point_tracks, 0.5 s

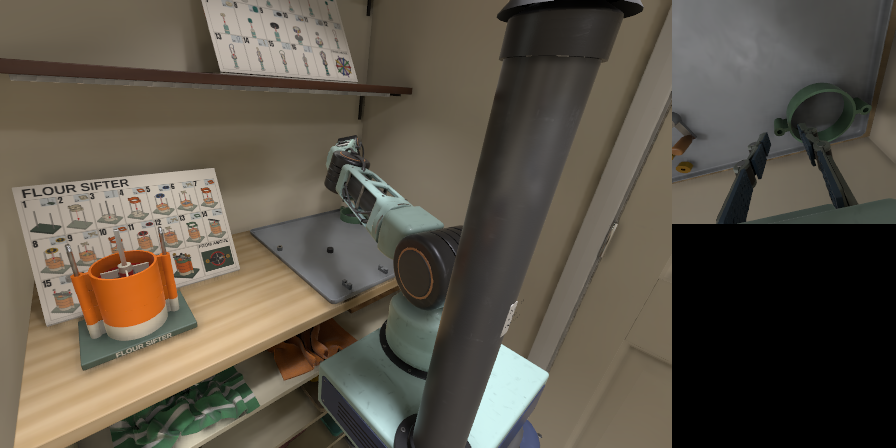R 112 -47 1223, 24 77 59, -62 -35 71, 50. Base. Camera 499, 6 -91 -40
0: (357.6, 185.2, 1.152)
1: (369.9, 213.9, 1.198)
2: (357.7, 208.2, 1.248)
base: (0.000, 0.000, 0.000)

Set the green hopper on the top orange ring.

0: (357.2, 190.7, 1.161)
1: (369.5, 219.0, 1.207)
2: (357.3, 213.1, 1.257)
